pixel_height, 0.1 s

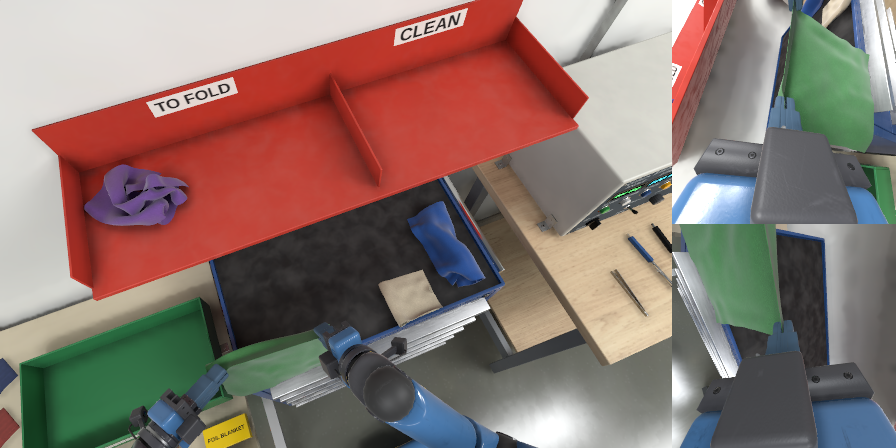R -41 798 159, -47 70 54, -26 -70 67, 2. L -239 801 82, 55 26 79, 16 90 -41, 2. Base. Camera 991, -2 90 44, 100 2 0

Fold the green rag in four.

R320323179500500500499 L216363175500499501499 B500500500
